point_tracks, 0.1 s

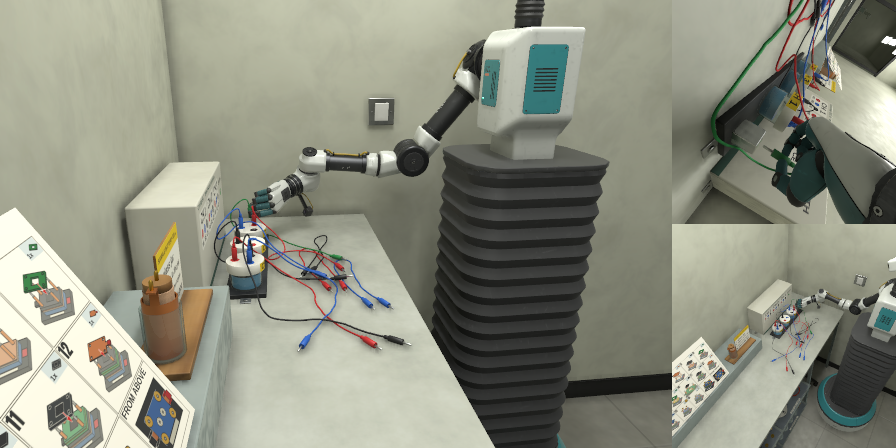R -256 -38 1390, -97 25 -4, 14 39 -91, 0, tips 20 35 106, 19 56 108, 6 45 62, -11 43 56, -23 41 51. Base. Camera 512, 0 -95 -33
0: (286.2, 199.3, 1.395)
1: (245.5, 208.5, 1.399)
2: (245.4, 211.1, 1.381)
3: (0.020, 0.035, 0.106)
4: (0.019, 0.056, 0.108)
5: (0.006, 0.045, 0.062)
6: (-0.011, 0.043, 0.056)
7: (-0.023, 0.041, 0.051)
base: (0.000, 0.000, 0.000)

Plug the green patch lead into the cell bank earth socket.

0: (286.2, 201.1, 1.397)
1: (245.6, 210.4, 1.401)
2: (245.4, 213.0, 1.383)
3: (0.021, 0.045, 0.101)
4: (0.021, 0.045, 0.101)
6: (-0.011, 0.043, 0.055)
7: (-0.022, 0.041, 0.051)
